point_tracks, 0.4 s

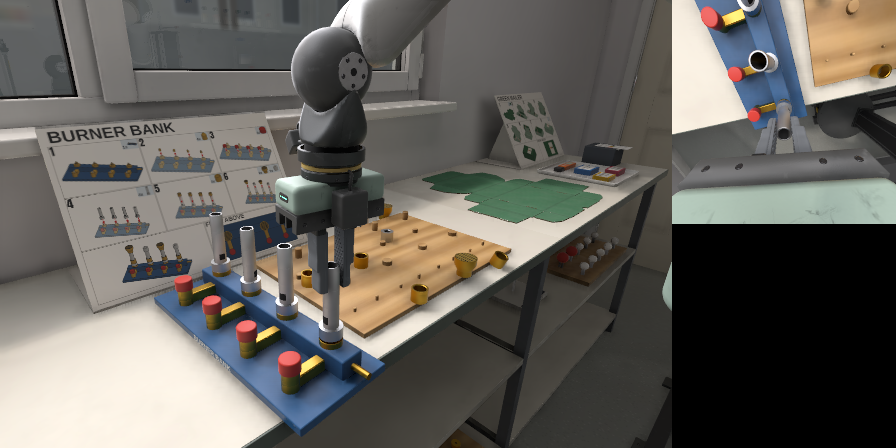R -6 62 466, -1 93 36, 83 -19 52, 19. Base. Camera 358, 1 -93 -36
0: (330.4, 175.7, 0.424)
1: (315.6, 281.6, 0.456)
2: (344.1, 272.6, 0.477)
base: (0.000, 0.000, 0.000)

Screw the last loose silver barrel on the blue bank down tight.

0: (330.6, 176.6, 0.424)
1: (321.8, 276.6, 0.469)
2: (338.6, 279.0, 0.464)
